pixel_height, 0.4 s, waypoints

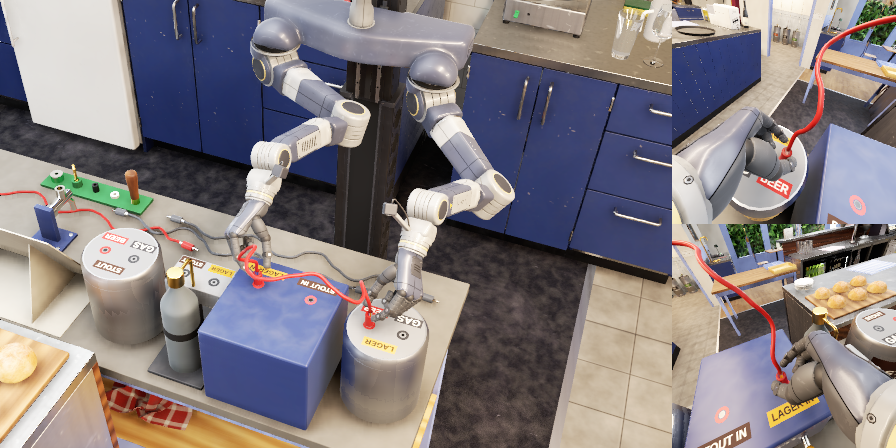R -124 1217 1209, 35 72 -60, -87 0 -50, 13, tips 15 27 124, 15 67 126, 6 43 73, -10 41 66, -22 39 59. L 115 1225 1103, -66 72 -23, -33 0 94, 14, tips 15 -27 124, 15 -67 125, 6 -43 73, -10 -41 65, -22 -39 59. Base. Camera 1488, 2 67 74, 100 -3 0

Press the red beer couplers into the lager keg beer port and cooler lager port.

R255267268499501500489t499508500i500491500m499501502r500499501l500500500 L372309261500499500489t500493500i500507500m500500502r500500501l500500500 B500500500
